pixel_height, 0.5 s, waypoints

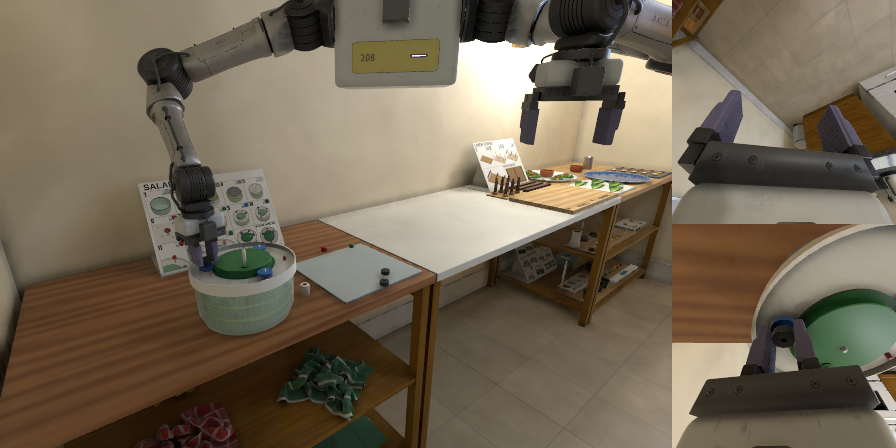R -309 337 763, 0 100 0, 69 0 73, 25. L 347 53 560, 0 100 0, 98 0 -18, 94. Base. Camera 498, 0 32 95, 100 1 0

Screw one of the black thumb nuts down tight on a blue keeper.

R204256162500626500475 L564135445 B500499500
